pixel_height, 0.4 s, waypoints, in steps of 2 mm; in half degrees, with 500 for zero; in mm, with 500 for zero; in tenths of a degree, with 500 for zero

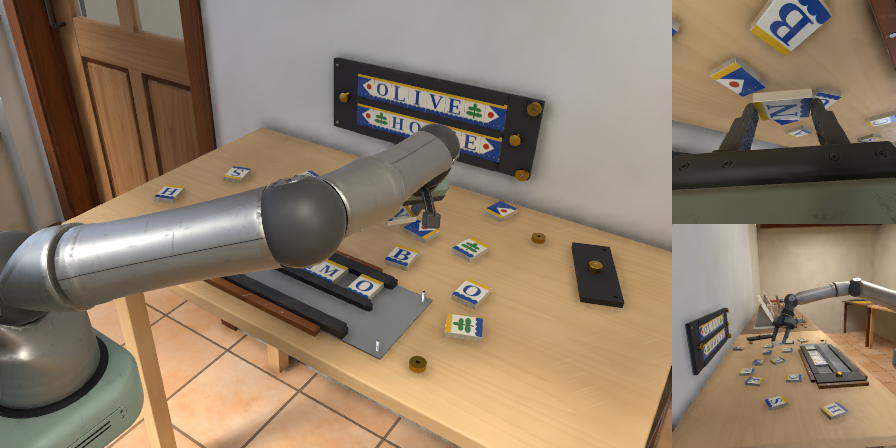R 120 580 968, -15 83 54, -96 1 -28, 57. Base. Camera 1512, 0 53 85, 100 0 0

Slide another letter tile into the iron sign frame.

R401257466500442501490 B500500500
